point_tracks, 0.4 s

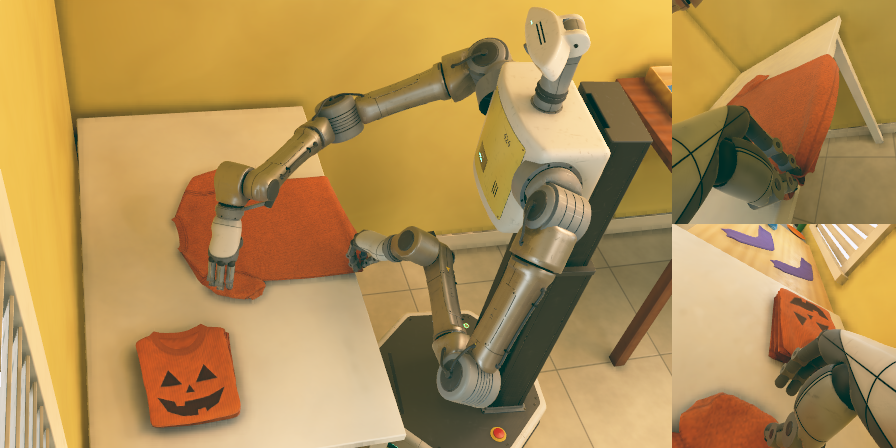R -251 118 1928, -12 66 74, -14 73 -67, 40, tips 14 22 134, 25 79 135, 6 79 135, -11 80 132. L 67 97 2074, -23 60 77, 75 61 -26, 0, tips 18 -47 133, 28 -57 137, 3 -51 135, -12 -50 131. Base. Camera 2365, 12 -68 -72
0: (228.9, 240.3, 1.839)
1: (230.8, 263.5, 1.948)
2: (224.9, 283.4, 1.908)
3: (0.014, 0.022, 0.134)
4: (0.025, 0.079, 0.135)
5: (0.006, 0.079, 0.135)
6: (-0.011, 0.080, 0.132)
10: (374.3, 233.5, 1.981)
11: (364.7, 264.0, 2.071)
12: (358.7, 259.0, 2.076)
13: (0.018, -0.047, 0.133)
14: (0.028, -0.057, 0.137)
15: (0.003, -0.051, 0.135)
16: (-0.012, -0.050, 0.131)
base: (0.000, 0.000, 0.000)

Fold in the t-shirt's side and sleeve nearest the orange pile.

0: (227.7, 254.8, 1.869)
1: (229.8, 274.7, 1.981)
2: (224.5, 295.2, 1.943)
10: (374.3, 233.6, 1.981)
11: (364.7, 264.1, 2.071)
12: (358.7, 259.2, 2.076)
13: (0.022, -0.081, 0.115)
14: (0.018, -0.032, 0.124)
15: (0.006, -0.041, 0.128)
16: (-0.012, -0.052, 0.132)
